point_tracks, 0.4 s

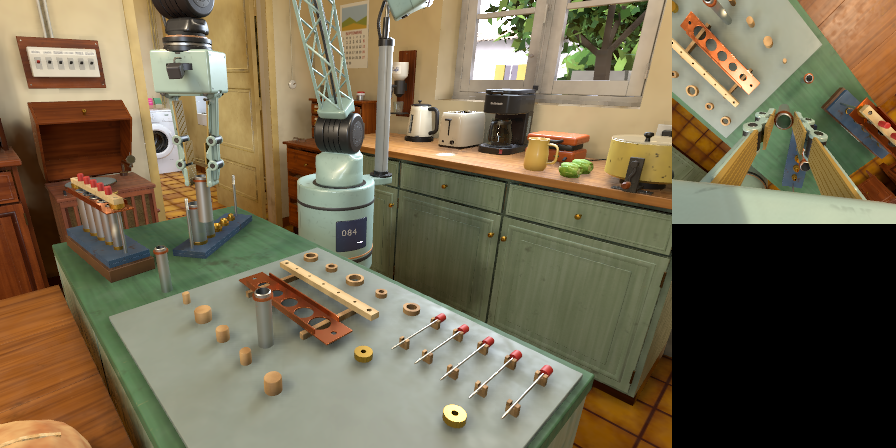R -286 -106 849, -1 95 32, -98 -6 16, 36. Base. Camera 426, 0 -94 -34
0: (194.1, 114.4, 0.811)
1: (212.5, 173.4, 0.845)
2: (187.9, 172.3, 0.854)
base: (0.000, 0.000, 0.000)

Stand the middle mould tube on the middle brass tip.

0: (197.3, 104.8, 0.902)
1: (212.3, 158.1, 0.939)
2: (193.8, 157.4, 0.947)
